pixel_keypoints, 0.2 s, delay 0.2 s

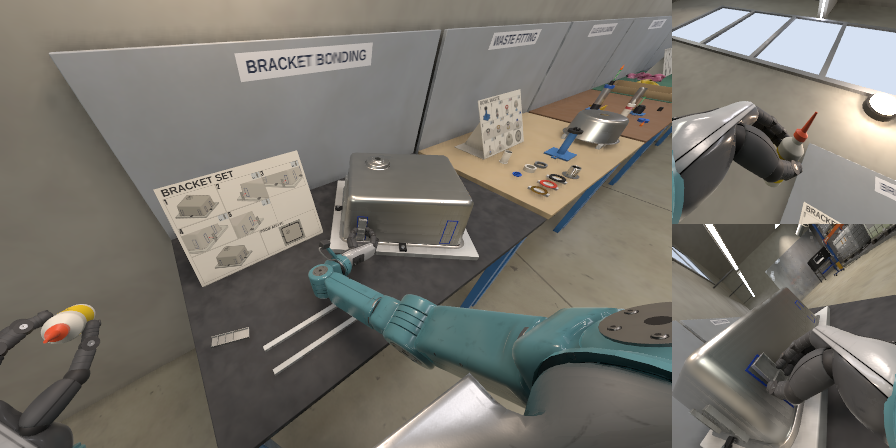R 83 24 771, 6 -61 79, 100 5 -4, 21, tips 16 28 124, 21 64 125, 3 64 125. L -335 126 293, 2 -79 61, 76 41 51, 30, tips 14 -22 125, 20 -66 125, 4 -68 125. Base. Head -28 42. Camera 1400, 0 -74 -67

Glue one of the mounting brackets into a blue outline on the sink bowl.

R526549504520508504529509504t500513497i499492498m501496498 L140854500245656487208648513t500491498i500504499m500502499 E501500
